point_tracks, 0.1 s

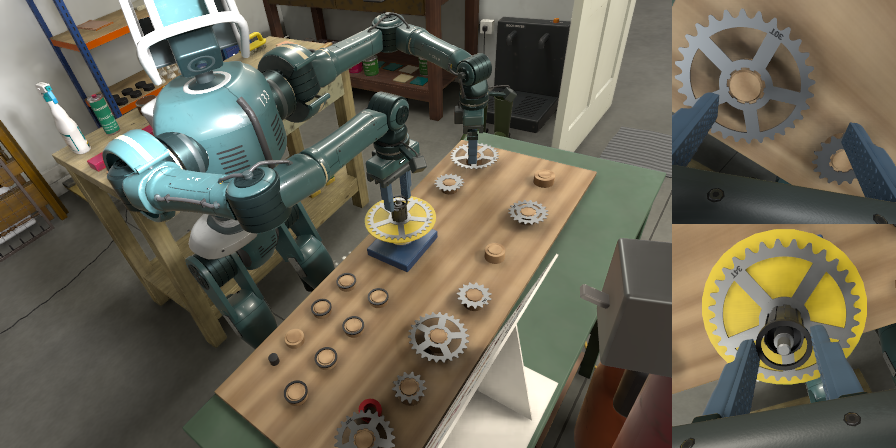R 131 -53 987, 17 74 65, -72 54 -42, 42. L 353 -198 1201, 17 75 64, -22 66 -72, 99. Base. Camera 774, -17 -74 -65
0: (391.4, 150.5, 0.909)
1: (406.2, 190.3, 1.000)
2: (386.6, 205.6, 0.974)
10: (472.5, 104.0, 1.124)
11: (471.5, 159.3, 1.158)
12: (471.8, 134.1, 1.243)
base: (0.000, 0.000, 0.000)

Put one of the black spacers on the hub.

0: (391.4, 150.5, 0.908)
1: (405.3, 191.0, 0.999)
2: (387.5, 204.8, 0.975)
10: (475.8, 105.2, 1.143)
11: (474.6, 159.6, 1.178)
12: (475.2, 134.5, 1.263)
